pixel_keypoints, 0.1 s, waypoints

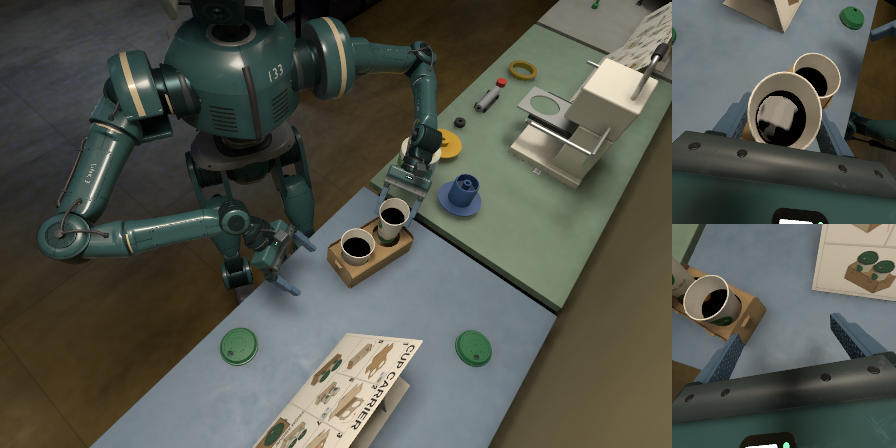R -78 105 933, 64 57 52, -27 79 -55, 110. L 147 -20 1025, -37 91 18, -90 -41 18, 73. Base. Camera 1769, 6 -55 -83

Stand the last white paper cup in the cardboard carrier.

R429523500474531500457602500 L571436532538489530568509532 B500500500
